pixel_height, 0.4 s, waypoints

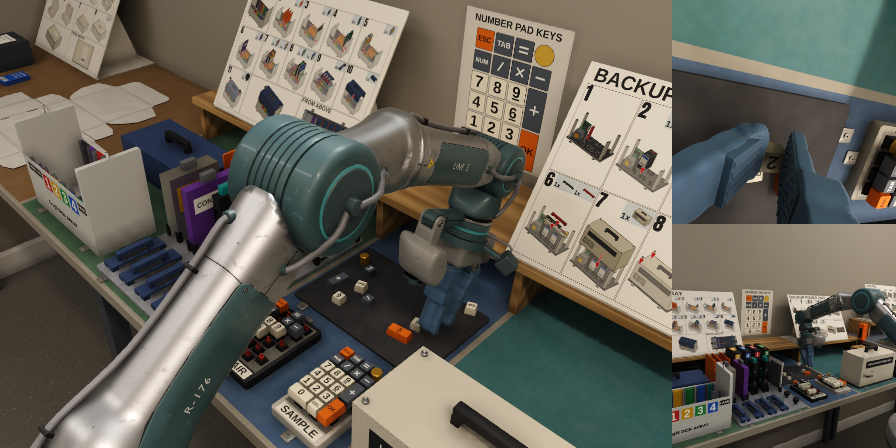R 141 655 699, -26 94 -24, -69 -35 -63, 13. Base. Camera 699, 0 57 82, 100 0 0

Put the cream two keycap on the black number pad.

R387311067499540502496 B500500500
